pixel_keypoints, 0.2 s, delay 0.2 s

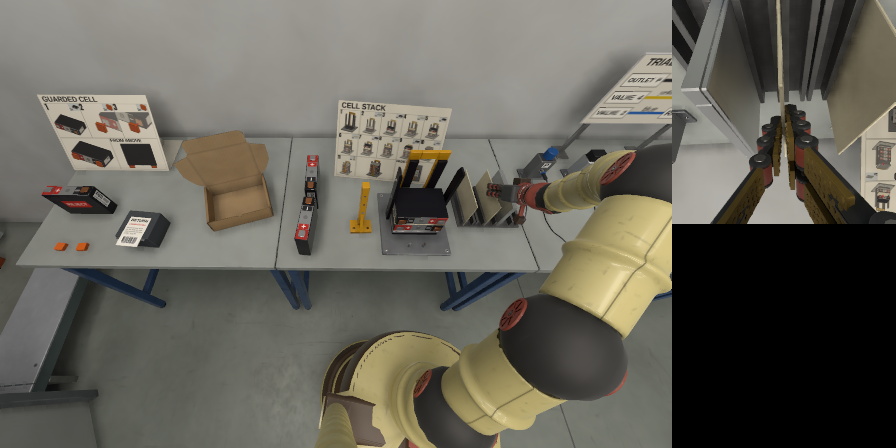R 570 -125 969, 0 -21 98, -100 -1 -1, 3. Base. Camera 900, 0 -50 -86

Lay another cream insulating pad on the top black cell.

R678449490658444491655444491 B500500500
